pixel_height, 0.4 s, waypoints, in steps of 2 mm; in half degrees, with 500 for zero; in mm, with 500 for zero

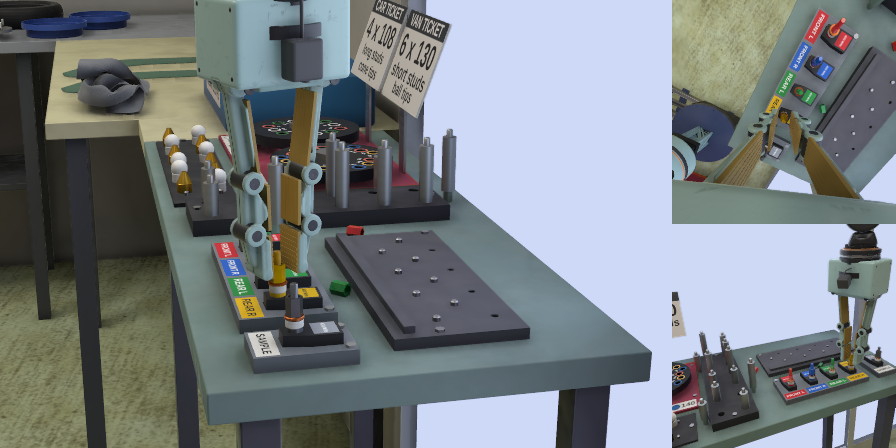R -57 336 1013, 0 100 0, 83 0 55, 25. Camera 1208, 0 29 96, 100 0 0

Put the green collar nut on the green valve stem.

R284194461501478488501
